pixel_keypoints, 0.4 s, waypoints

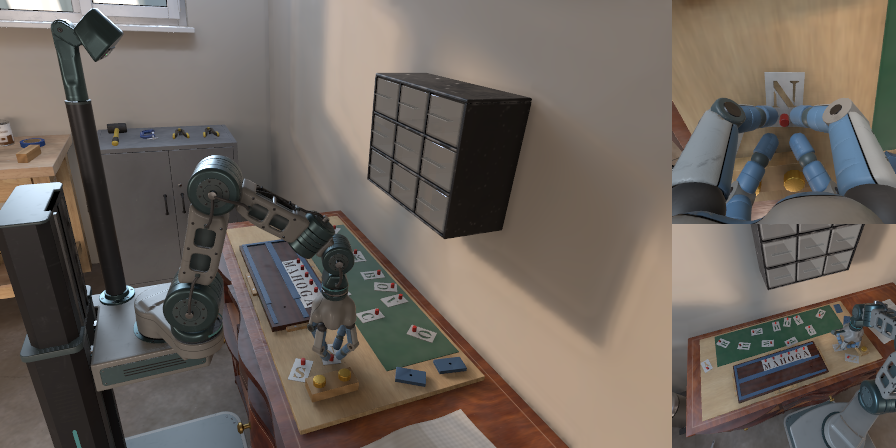R -10 300 1058, -5 90 43, 84 27 -48, 26, tips 0 -22 158, 22 0 158, 0 22 157, -22 0 157. Base. Camera 775, 4 -90 -43

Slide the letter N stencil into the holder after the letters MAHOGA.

R497631506486685508504698504t500500500i499500500m500500500r500500500
